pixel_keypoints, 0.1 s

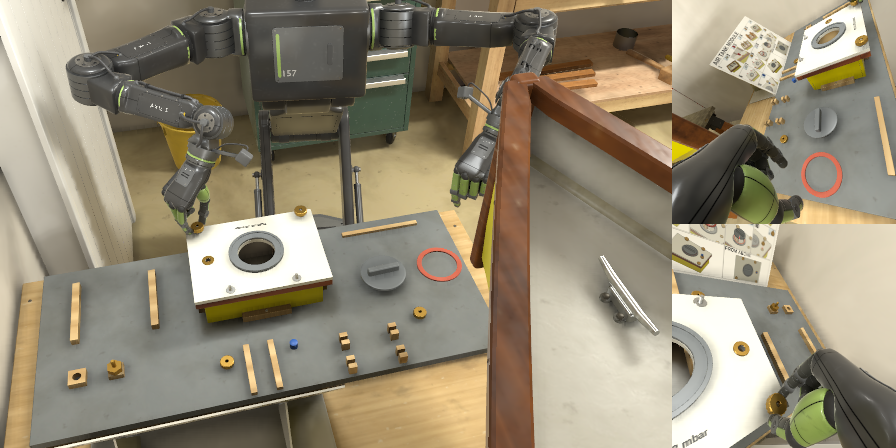R -294 3 1367, 1 71 70, -62 55 -55, 10, tips 15 28 124, 15 61 125, 7 45 63, -10 43 56, -22 41 51. L 266 -60 1355, -1 72 69, 66 -52 54, 22, tips 15 -21 124, 15 -73 125, 7 -43 74, -10 -40 66, -21 -39 60. Base. Camera 1095, 1 -71 -70

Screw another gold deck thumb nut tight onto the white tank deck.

R351437500365500496356503504t504513497i502487496m500500500r500500500l501500500 L636386500631449499622462501t500501500i500500500m500500500r500500499l500500500 B500500500
